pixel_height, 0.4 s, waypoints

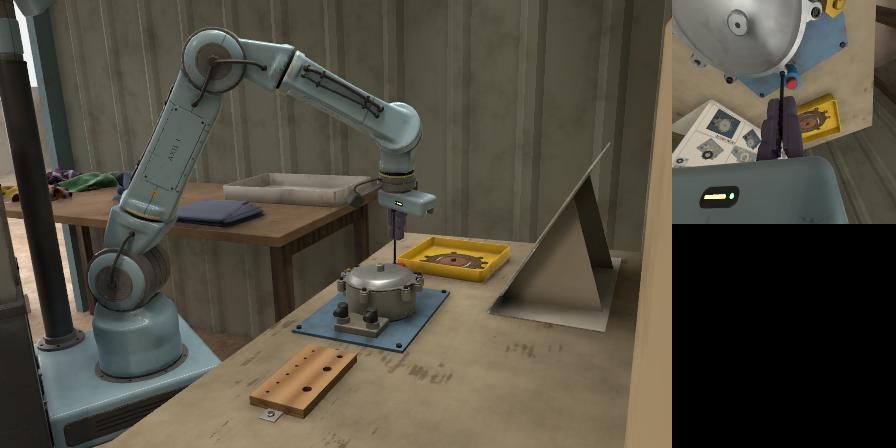R 101 267 983, -2 99 15, -68 -12 73, 3. Base. Camera 405, -1 24 97, 100 4 0

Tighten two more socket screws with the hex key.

R395231137496514502497 B500500500
